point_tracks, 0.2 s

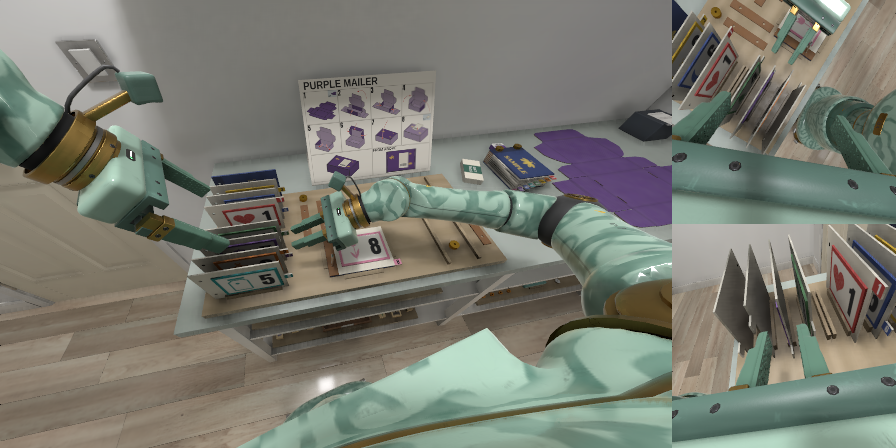R -81 27 479, -90 36 23, -17 -79 58, 29. L -183 -15 317, 40 37 84, 51 67 -54, 110. Base. Head -21 51. Camera 505, 0 -63 -78
0: (348.5, 214.5, 0.451)
1: (297.9, 245.2, 0.465)
2: (296.3, 226.2, 0.493)
10: (96.3, 162.1, 0.217)
11: (216.5, 245.7, 0.283)
12: (197.6, 185.7, 0.352)
base: (0.000, 0.000, 0.000)
head: (-0.366, 0.894)

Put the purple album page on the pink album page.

0: (345.9, 216.0, 0.451)
1: (295.4, 245.0, 0.467)
2: (294.2, 229.1, 0.491)
